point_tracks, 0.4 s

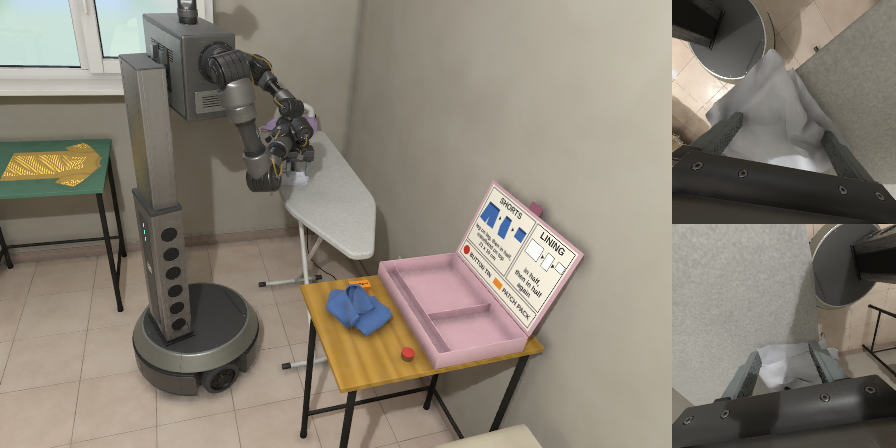R -158 -208 1991, -14 74 66, -95 9 -30, 66. L -223 -226 2124, -10 85 51, 55 -38 74, 109. Base. Camera 1049, 9 -84 -53
0: (299.0, 147.5, 1.912)
1: (306.4, 171.6, 2.004)
2: (285.9, 172.8, 1.978)
10: (285.2, 145.5, 2.062)
11: (292.9, 166.9, 2.172)
12: (274.2, 175.7, 2.076)
base: (0.000, 0.000, 0.000)

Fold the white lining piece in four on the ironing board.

10: (285.4, 143.8, 2.058)
11: (292.8, 165.6, 2.167)
12: (274.1, 174.1, 2.070)
base: (0.000, 0.000, 0.001)
